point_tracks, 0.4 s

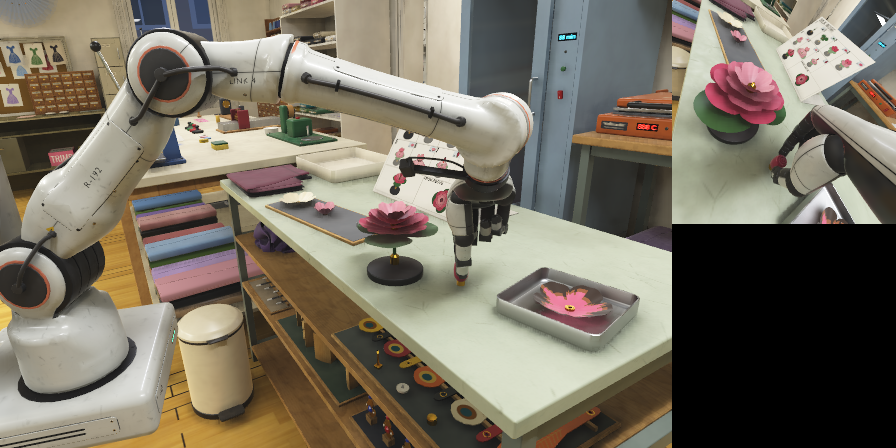R 227 69 792, 5 94 35, 21 -35 91, 7, tips 22 46 176, 22 88 178, 9 61 101, -14 57 90, -30 56 81. Base. Camera 398, -6 -94 -34
0: (464.2, 197.7, 0.750)
1: (461.3, 264.7, 0.780)
2: (460.6, 258.2, 0.804)
3: (0.022, 0.046, 0.176)
4: (0.022, 0.088, 0.178)
5: (0.009, 0.061, 0.101)
6: (-0.014, 0.057, 0.090)
7: (-0.030, 0.056, 0.081)
base: (0.000, 0.000, 0.000)

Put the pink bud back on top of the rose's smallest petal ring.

0: (461.5, 174.4, 0.740)
1: (459.2, 242.4, 0.772)
2: (457.4, 238.0, 0.791)
3: (0.023, 0.055, 0.174)
4: (0.023, 0.081, 0.176)
5: (0.009, 0.062, 0.094)
6: (-0.014, 0.058, 0.084)
7: (-0.030, 0.058, 0.076)
